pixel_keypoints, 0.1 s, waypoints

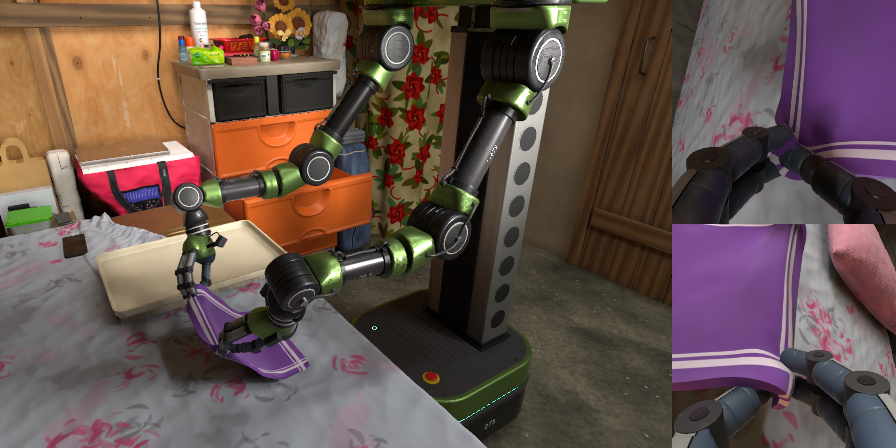R -334 159 1078, 1 84 -54, -47 -47 -75, 0, tips 0 -5 146, 12 6 147, -12 8 148. L -211 240 898, -80 48 35, 58 50 64, 0, tips 0 5 144, 12 -2 147, -12 -3 147. Base. Camera 1192, 0 -91 -41

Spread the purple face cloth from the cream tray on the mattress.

R364534499361604502356599501t500530481i500476487m500474487 L439647505397687504389682504t500475484i500522487m500523487 B500501501
